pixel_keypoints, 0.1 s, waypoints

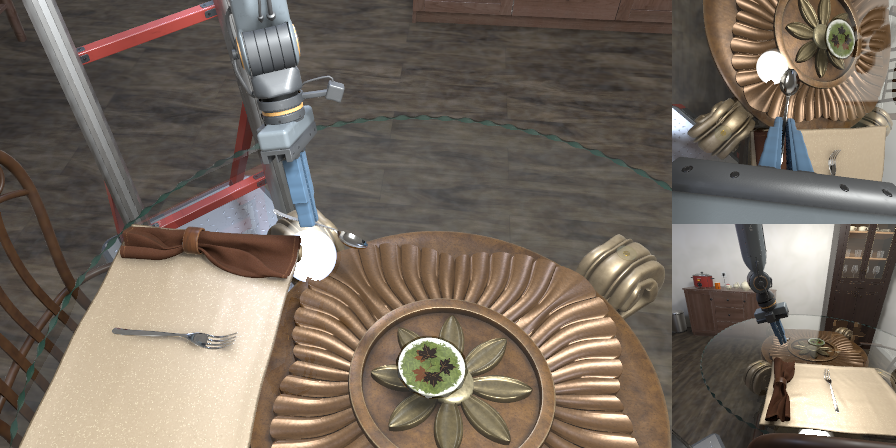R -45 -12 1036, 19 89 41, -26 45 -86, 7. Camera 1603, -4 -69 -73

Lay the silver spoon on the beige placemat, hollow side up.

R387473406412567422407579428
